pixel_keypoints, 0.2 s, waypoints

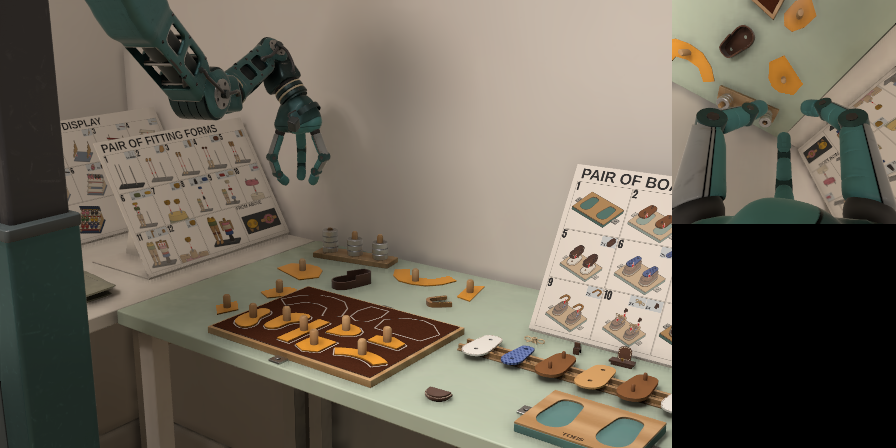R -73 -96 1809, 1 96 27, -84 -13 53, 46, tips 0 -31 152, 27 16 152, -27 16 153. Base. Camera 1349, -1 -96 -27

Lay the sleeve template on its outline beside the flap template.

R462357504475447505452442503t500500501i499499500m500500500 B499500500
